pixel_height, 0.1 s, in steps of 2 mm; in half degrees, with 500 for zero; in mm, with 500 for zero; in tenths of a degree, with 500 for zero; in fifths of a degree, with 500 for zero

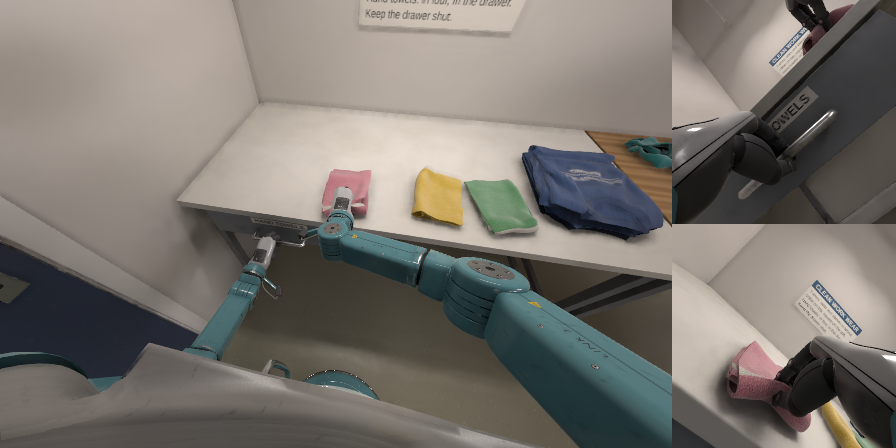R 23 506 470, 13 81 58, 17 -59 79, 2, tips 9 32 124, 21 47 124, 3 51 128. L -202 658 434, 14 65 74, -12 76 -64, 0, tips 16 -42 122, 22 -51 124, 7 -48 124. Base. Head 12 52. Camera 1366, 0 79 61, 100 0 0

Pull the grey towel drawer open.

R343204430500500500498t511537483i497477486m502482490 L277240356501500500500t504470483i498519490m498508495 B500500500 E501500
